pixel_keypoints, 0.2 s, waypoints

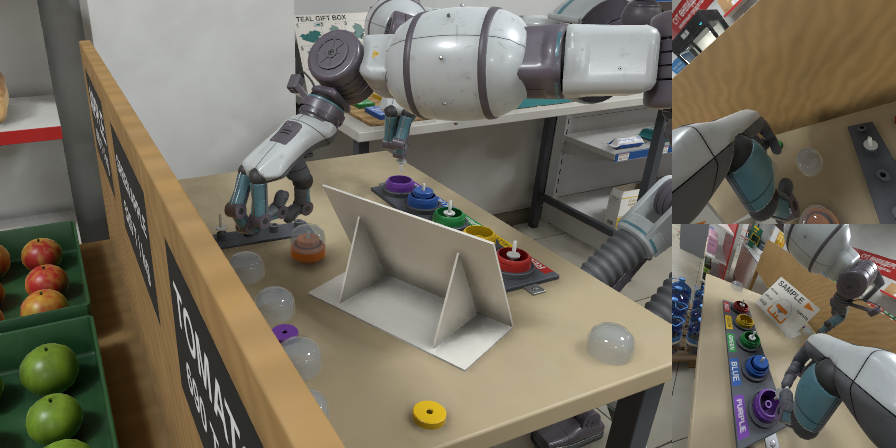R 122 -128 1212, -4 94 33, -27 31 -91, 0, tips 24 46 133, 28 67 135, 9 56 79. L -91 7 913, -3 91 41, 68 -28 67, 27, tips 24 -25 133, 25 -91 135, 9 -55 92. Base. Camera 477, 1 -90 -43

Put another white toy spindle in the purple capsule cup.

R566309501562400501560404501t501504498i501496498m500500500 L413416458424530459404546457t500501500i500500500m500500499 B500500500
